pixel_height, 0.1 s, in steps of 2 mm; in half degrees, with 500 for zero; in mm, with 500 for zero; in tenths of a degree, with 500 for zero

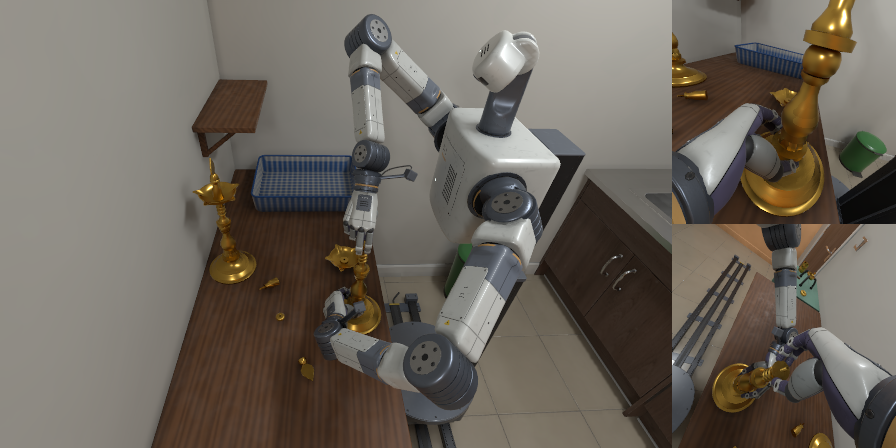R 97 627 666, 1 100 0, -19 1 -98, 25, tips 15 26 124, 24 66 126, 5 67 125, -10 43 56, -22 42 51. L 90 870 665, 60 63 48, 53 14 -84, 40, tips 15 -19 124, 23 -77 125, 6 -70 125, -10 -43 56, -22 -42 51. Base. Camera 1721, 2 64 76, 100 -4 0

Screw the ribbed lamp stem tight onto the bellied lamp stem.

R363243547500501500485t504516495i499490497m500493497r500499500l501499501 L354303425499499500486t503482496i500511498m500509497r500500500l501501501 B500500500
